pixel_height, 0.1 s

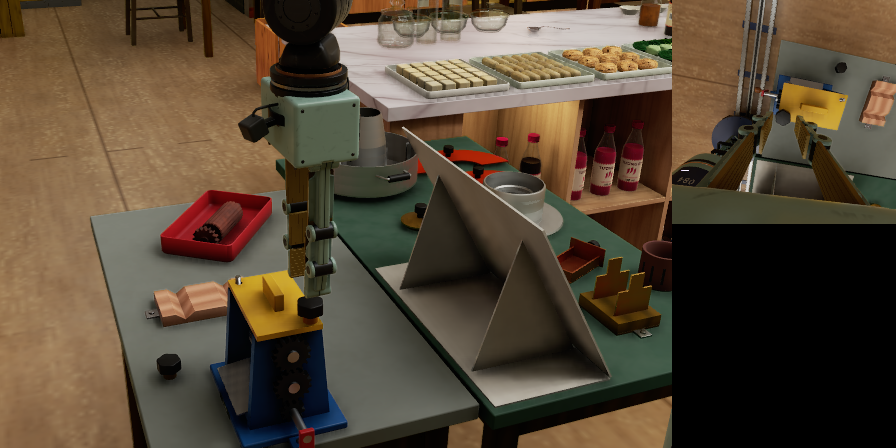R -30 513 943, 0 100 0, -40 0 92, 45. Base. Camera 756, 0 43 90, 100 -1 0

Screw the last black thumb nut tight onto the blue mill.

R297241276499481499507 B500500500
